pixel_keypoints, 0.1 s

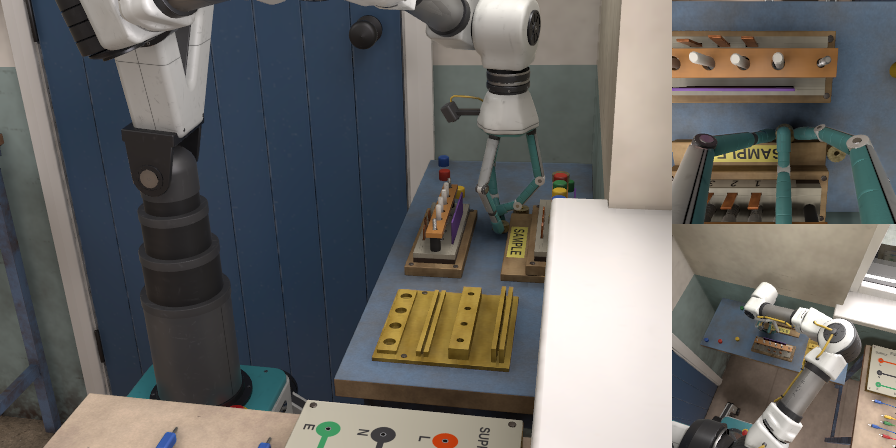R 254 -3 1310, 7 91 41, 70 -34 63, 26, tips 0 -18 199, 17 10 200, 18 -11 179. Base. Camera 569, -7 -91 -41

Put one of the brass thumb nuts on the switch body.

R663351484657472487668462482t500504499i496495499m500500500 B500500500
